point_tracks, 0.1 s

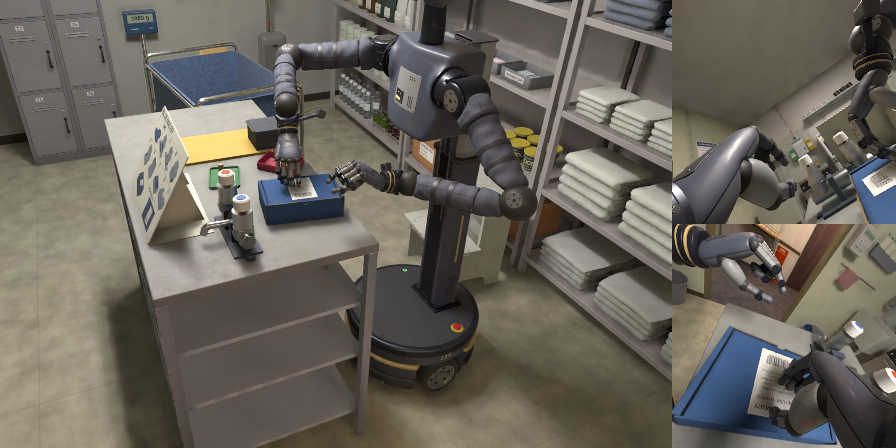R -118 -136 1688, 8 84 54, 0 55 -84, 31, tips 15 24 124, 21 70 125, 4 71 125, -12 70 122, -28 73 109. L -8 -106 1535, -88 47 -1, 37 70 61, 10, tips 15 -29 124, 15 -65 126, 6 -44 74, -10 -40 66, -21 -39 60. Base. Camera 1748, 2 -84 -55
0: (291.3, 141.9, 1.623)
1: (296.6, 174.2, 1.710)
2: (295.6, 182.2, 1.667)
3: (0.015, 0.024, 0.124)
4: (0.021, 0.070, 0.125)
5: (0.004, 0.071, 0.125)
6: (-0.012, 0.070, 0.122)
7: (-0.028, 0.073, 0.109)
10: (370.8, 164.2, 1.536)
11: (334.2, 188.6, 1.544)
12: (330.1, 180.4, 1.526)
13: (0.015, -0.029, 0.124)
14: (0.015, -0.065, 0.126)
15: (0.006, -0.044, 0.074)
16: (-0.010, -0.040, 0.066)
17: (-0.021, -0.039, 0.060)
base: (0.000, 0.000, 0.000)

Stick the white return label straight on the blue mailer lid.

0: (291.4, 142.6, 1.624)
1: (297.0, 174.2, 1.714)
2: (295.9, 183.5, 1.665)
3: (0.015, 0.018, 0.125)
5: (0.004, 0.073, 0.126)
10: (370.3, 164.4, 1.536)
11: (334.0, 189.3, 1.545)
12: (329.5, 180.2, 1.525)
13: (0.015, -0.025, 0.124)
14: (0.015, -0.069, 0.125)
